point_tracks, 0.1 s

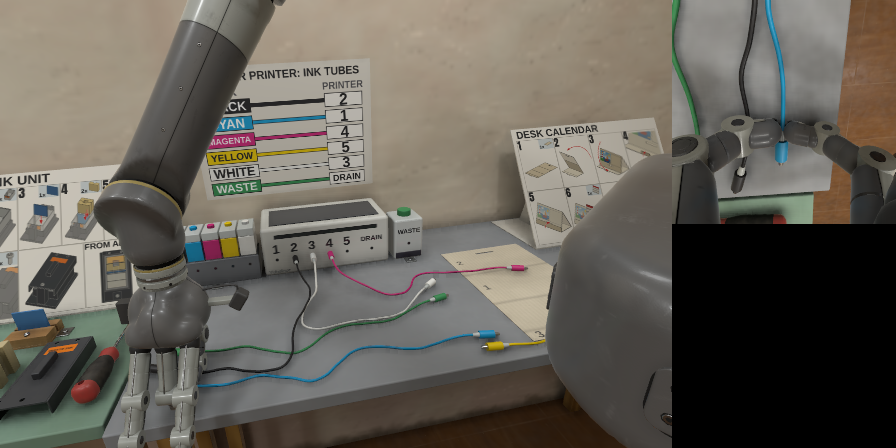R -210 238 527, 6 94 33, 7 32 -94, 1, tips 0 -15 158, 30 125 157, 0 10 160, -30 121 161. Base. Camera 405, -6 -93 -36
0: (172.0, 316.4, 0.487)
1: (191.8, 382.4, 0.537)
2: (187.3, 393.5, 0.517)
3: (0.000, -0.015, 0.158)
4: (0.030, 0.125, 0.157)
5: (0.000, 0.010, 0.160)
6: (-0.030, 0.121, 0.161)
base: (0.000, 0.000, 0.000)

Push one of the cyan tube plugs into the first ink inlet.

0: (172.0, 316.5, 0.487)
1: (191.8, 382.6, 0.537)
2: (187.3, 393.3, 0.517)
3: (0.000, -0.011, 0.157)
4: (0.030, 0.124, 0.157)
5: (0.000, 0.005, 0.158)
6: (-0.030, 0.124, 0.157)
